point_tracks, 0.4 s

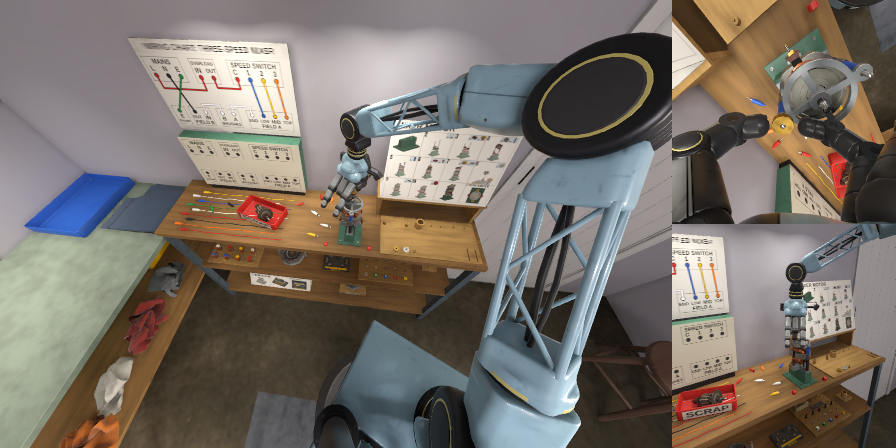R 65 -117 849, 0 59 81, -70 58 -42, 30, tips 0 -28 158, 30 124 157, 0 25 160, -30 124 157. Camera 807, 0 -58 -81
0: (354.4, 167.2, 0.752)
1: (356.6, 188.7, 0.859)
2: (347.8, 195.6, 0.838)
3: (0.000, -0.028, 0.158)
4: (0.030, 0.124, 0.157)
5: (0.000, 0.025, 0.160)
6: (-0.030, 0.124, 0.157)

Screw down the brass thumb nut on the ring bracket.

0: (354.2, 167.1, 0.752)
1: (355.7, 190.0, 0.856)
2: (348.5, 194.3, 0.843)
3: (0.000, -0.020, 0.155)
4: (0.030, 0.121, 0.160)
5: (0.000, 0.014, 0.156)
6: (-0.030, 0.121, 0.159)
